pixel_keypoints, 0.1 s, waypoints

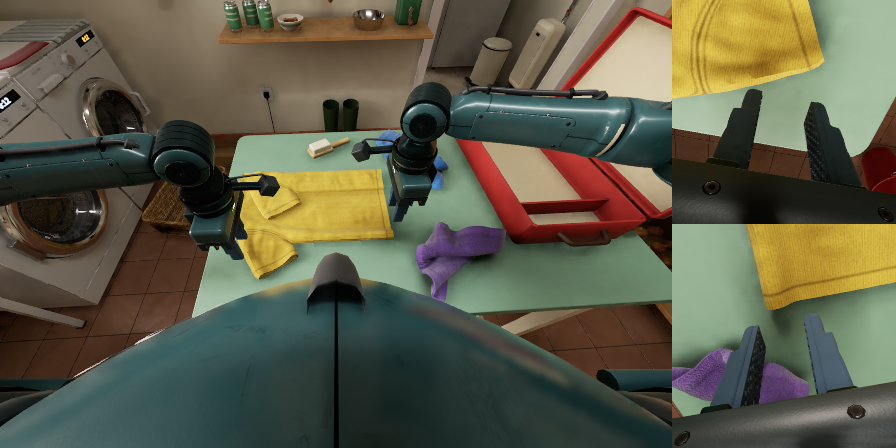R 123 -32 518, -1 58 81, -6 -81 58, 31. L -182 38 472, -1 58 81, 5 81 -58, 33. Base. Head 0 54. Camera 496, 0 -58 -81

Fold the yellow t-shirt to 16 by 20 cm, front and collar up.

R569424539558501533553473531 L393483533411557531415525523 B500500500 E501500
